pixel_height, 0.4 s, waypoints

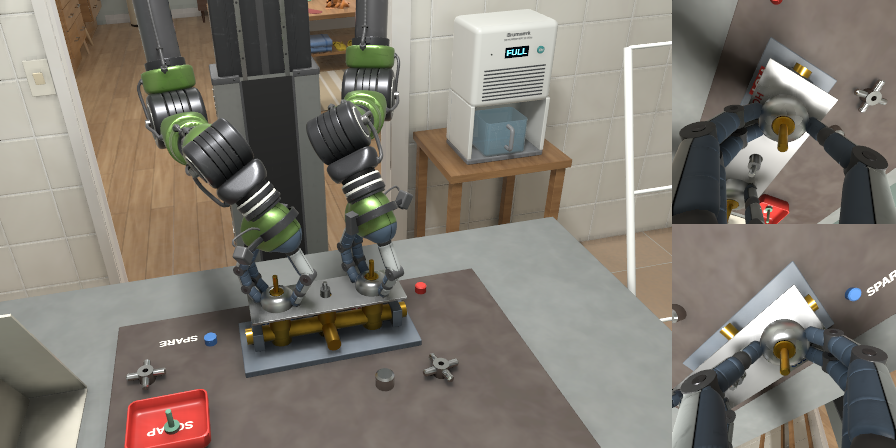R -113 577 764, -1 100 0, -93 -1 36, 42, tips 0 -30 145, 12 29 147, -12 29 146. L 31 579 794, 0 100 1, 61 1 -80, 41, tips 0 30 145, 12 -29 146, -12 -27 146. Base. Camera 693, -2 51 86, 100 4 0

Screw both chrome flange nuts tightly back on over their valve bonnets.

R276292117499561499486t500507498i500494498m500496499 L370278115498562500485t500493499i500506499m500505499 B500500500
